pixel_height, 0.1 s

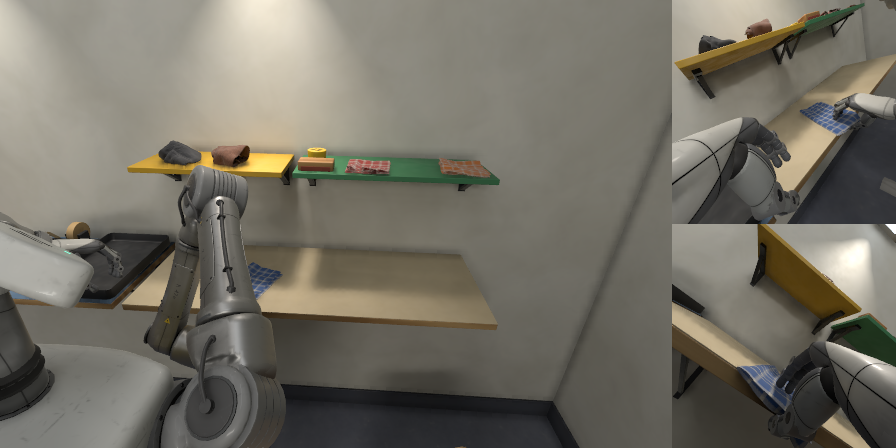R -285 625 777, 7 71 70, 7 -71 70, 38, tips 14 21 135, 25 75 136, 7 76 136, -11 76 132. L -571 500 721, 27 96 5, -48 18 -86, 41, tips 14 -22 134, 25 -80 135, 7 -80 135, -11 -80 131. Base. Camera 622, 1 42 91, 100 -2 0

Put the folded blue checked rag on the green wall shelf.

R230306000500500500493t501507498i500495499m500497499r500494500 L104279122500500500501t500500500i500500500 B500500500
